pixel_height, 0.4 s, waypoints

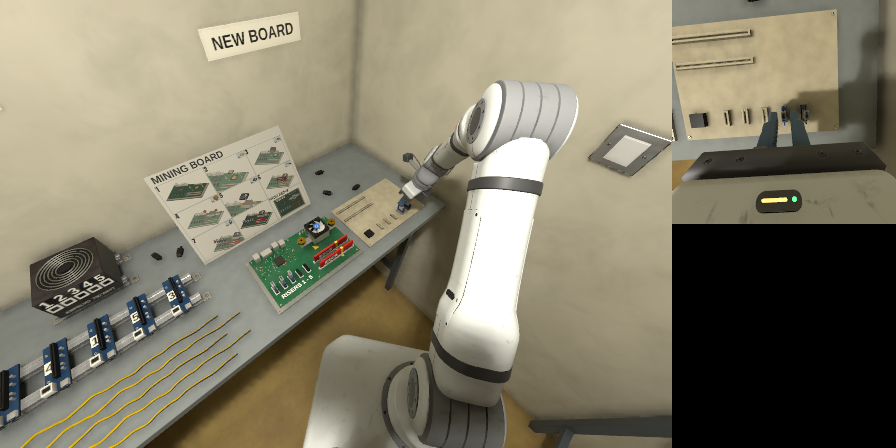R 243 634 622, -20 95 24, 77 0 64, 17. Base. Head 11 51. Camera 694, 0 78 63, 100 0 0

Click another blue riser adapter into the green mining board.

R401205035499501500500 B500500500
